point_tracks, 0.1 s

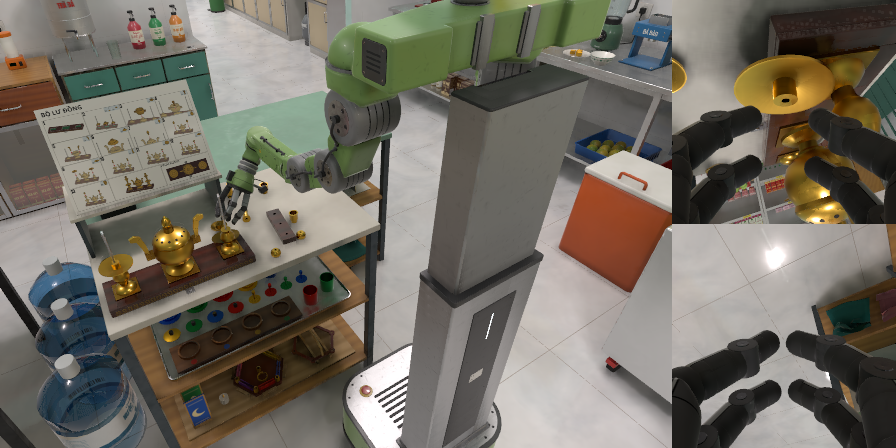R 464 -333 1536, -1 62 78, -99 9 -8, 3, tips 19 -10 146, 18 10 146, -18 10 147, -18 -10 147. L -335 -23 1369, -39 92 -3, 57 21 -80, 29, tips 18 23 146, 18 -22 147, -18 -23 147, -18 22 146. Base. Camera 901, -3 -79 -61
0: (479.0, 96.7, 1.442)
1: (473.3, 125.8, 1.537)
2: (466.7, 126.4, 1.535)
3: (0.019, -0.010, 0.146)
4: (0.018, 0.010, 0.146)
5: (-0.018, 0.010, 0.147)
6: (-0.018, -0.010, 0.147)
10: (241.2, 179.6, 1.373)
11: (228.7, 217.1, 1.350)
12: (222.8, 214.0, 1.389)
13: (0.018, 0.023, 0.146)
14: (0.018, -0.022, 0.147)
15: (-0.018, -0.023, 0.147)
16: (-0.018, 0.022, 0.146)
base: (0.000, 0.000, 0.000)

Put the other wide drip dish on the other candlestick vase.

0: (479.1, 96.8, 1.442)
1: (473.4, 125.9, 1.537)
2: (466.8, 126.4, 1.535)
3: (0.019, -0.010, 0.147)
5: (-0.018, 0.010, 0.146)
10: (240.7, 180.6, 1.371)
11: (228.1, 218.3, 1.349)
12: (222.3, 215.0, 1.388)
16: (-0.018, 0.023, 0.147)
